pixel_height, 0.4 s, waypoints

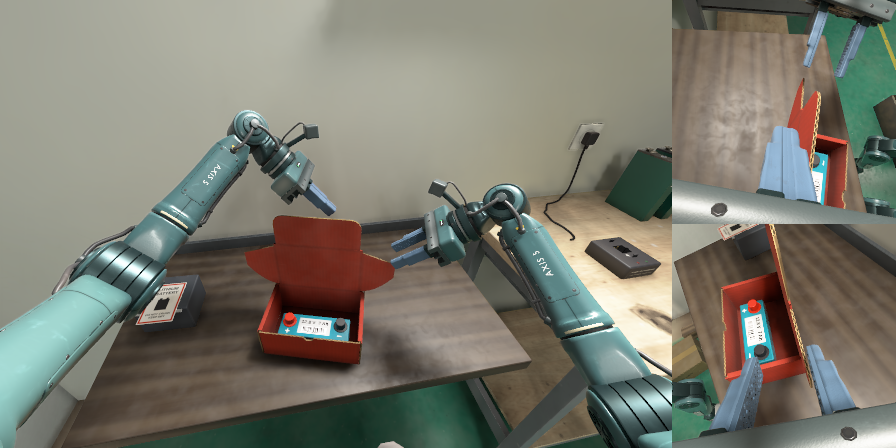R 126 386 429, -75 64 14, 18 -1 98, 40. L -15 317 492, 68 73 -7, -10 0 -100, 0. Base. Head 10 36. Camera 616, 0 59 81, 100 0 0

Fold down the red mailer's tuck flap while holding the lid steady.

R384246229501498500500 L329215280500502499501 B500500500
